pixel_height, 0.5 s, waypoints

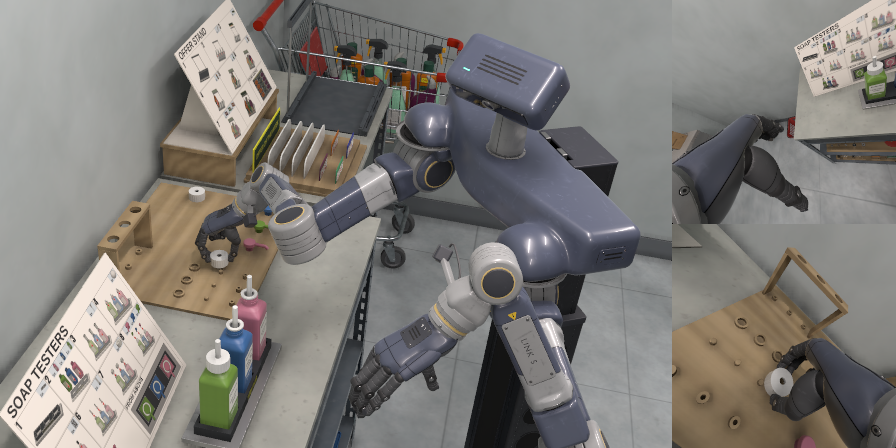R -194 1245 1630, 1 100 0, -100 1 7, 35, tips 15 21 124, 24 71 125, 6 70 125, -10 40 60, -21 40 54. L 143 905 889, 0 100 0, 96 0 29, 96, tips 15 12 123, 21 -106 124, 4 -106 125, -13 -107 122, -28 -104 102. Base. Camera 1286, 4 57 82, 100 -6 0

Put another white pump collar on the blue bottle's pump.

R219243131499437500485t501516496i499490498m500493498r499502497l500501498 L394390381500500500500 B500500500
